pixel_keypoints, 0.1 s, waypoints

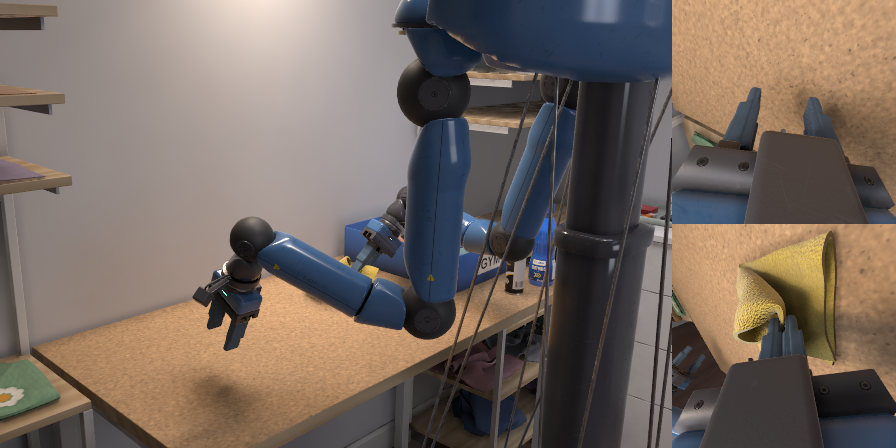R 57 113 1740, -60 79 -12, 57 54 62, 5. L -210 202 1289, -30 79 53, 62 58 -53, 49. Base. Camera 615, 1 -97 -26

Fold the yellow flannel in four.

R549509501519564503523569499 L401588501397679500378643501 B500499500
